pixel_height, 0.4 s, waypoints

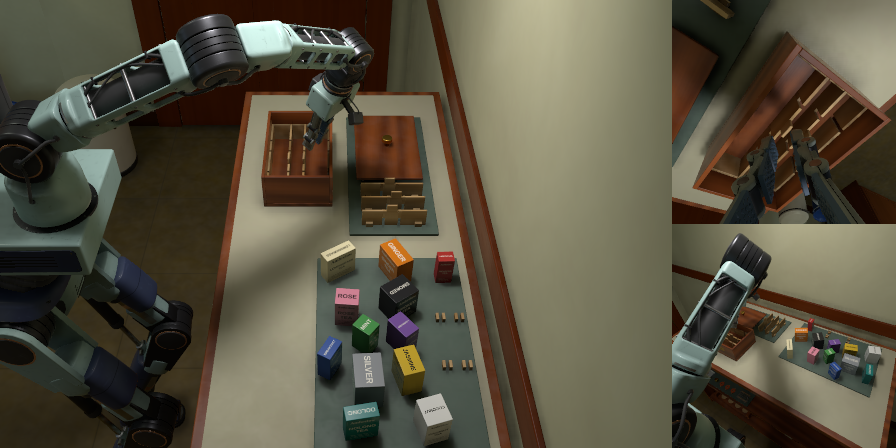R -45 940 1219, -28 93 23, -62 0 -78, 19. Base. Camera 1077, 0 71 71, 100 -1 0

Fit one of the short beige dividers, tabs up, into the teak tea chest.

R326140136498555498500 B500500500
